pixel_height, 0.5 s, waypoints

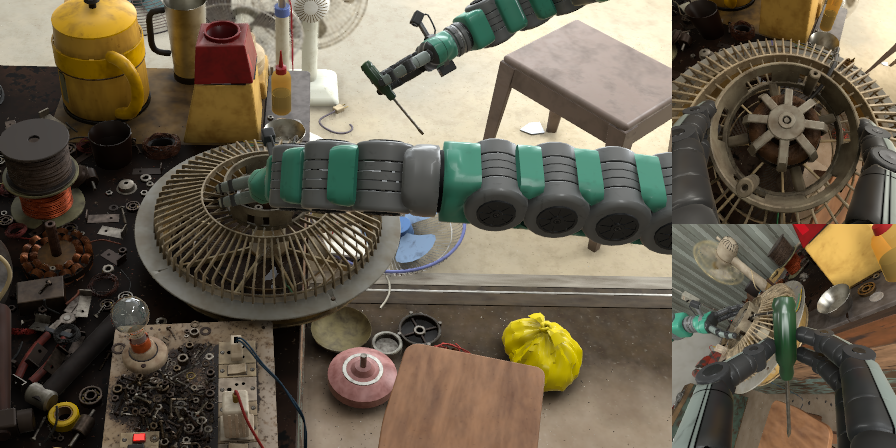R 115 1013 1496, -83 27 -48, -18 70 69, 17, tips 0 -16 145, 12 19 147, -12 18 147. L -84 1023 1206, -22 67 71, 95 -2 31, 126, tips 0 80 142, 12 -73 146, -12 -74 145. Camera 1163, 2 67 74, 100 -3 0

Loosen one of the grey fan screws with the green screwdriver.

R410093186526481550485t500515494i500486495m500485494 L268186140500527503495t500475508i500529506m500513504
